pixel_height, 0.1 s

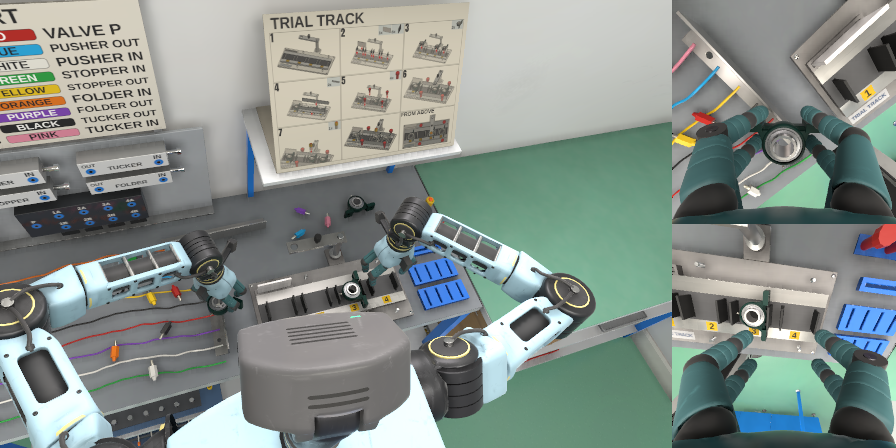R 264 960 485, 0 100 -1, 90 0 43, 63, tips 18 -40 131, 19 40 131, -19 40 131, -19 -40 131. L -103 1016 418, 14 99 4, 90 -11 -41, 33, tips 19 25 131, 19 -24 131, -19 -31 132, -19 30 132. Base. Camera 1107, 13 84 52, 99 -15 0

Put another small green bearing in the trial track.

R383268148500500500501t500500500i500500500m500500500r500500500 L255294098510545495501t500500500i500500500m500541482r500459483 B500500500
